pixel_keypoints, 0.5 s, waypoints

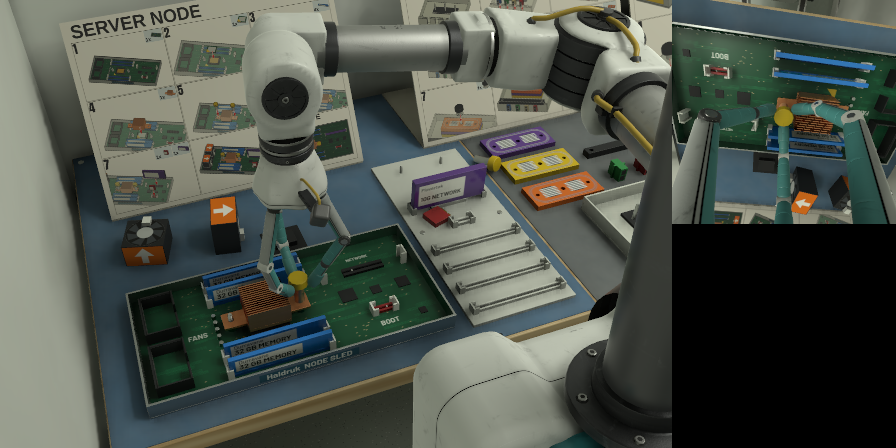R -50 71 927, 2 75 66, -100 -2 5, 23, tips 0 -18 200, 15 9 200, -16 9 199. Camera 1575, -2 -75 -66

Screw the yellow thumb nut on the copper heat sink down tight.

R455474501464590492456570508t500511496i486492495m513493495
